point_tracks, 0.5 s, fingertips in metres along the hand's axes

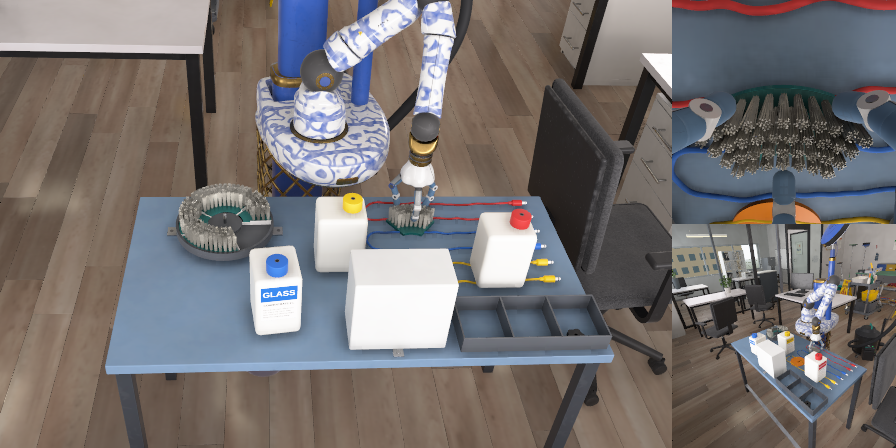R 206 -47 1999, -6 77 63, 88 34 -33, 72, tips 0 -44 147, 38 22 147, -38 22 146. Base. Camera 1272, 6 -77 -63
0: (417.4, 168.9, 1.923)
1: (396.0, 199.8, 2.014)
2: (427.1, 211.2, 1.984)
3 thumb: (0.000, -0.044, 0.147)
4 index: (0.038, 0.022, 0.147)
5 middle: (-0.038, 0.022, 0.146)
base: (0.000, 0.000, 0.000)

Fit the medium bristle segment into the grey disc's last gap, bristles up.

0: (416.7, 174.3, 1.934)
1: (398.8, 205.9, 2.022)
2: (422.7, 214.9, 1.998)
3 thumb: (0.000, -0.033, 0.145)
4 index: (0.027, 0.015, 0.145)
5 middle: (-0.027, 0.015, 0.145)
